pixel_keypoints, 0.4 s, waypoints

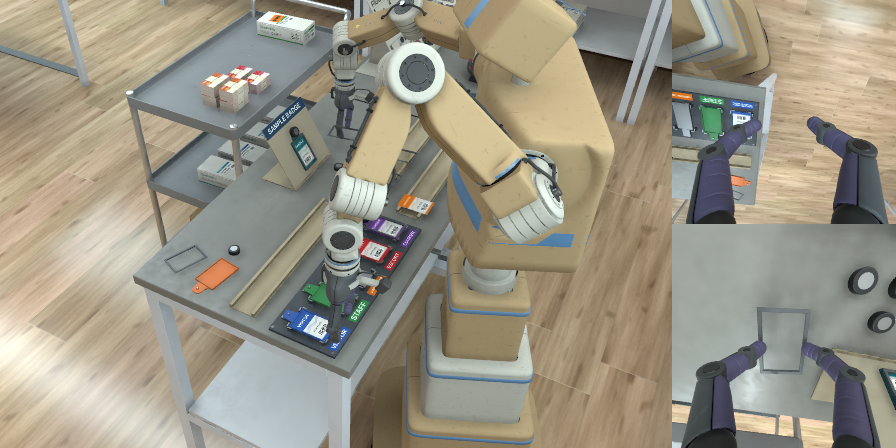R 26 -285 2071, 0 75 66, -33 63 -71, 41, tips 0 -29 146, 0 28 146. L 11 180 1274, 0 75 66, -30 63 -72, 53, tips 0 35 146, 0 -35 147. Base. Camera 1204, 0 -75 -66

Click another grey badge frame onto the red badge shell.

R526333438528381438521394443t500515495i500478492 L505576500500664502511624498t500500500i500499500 B500500500
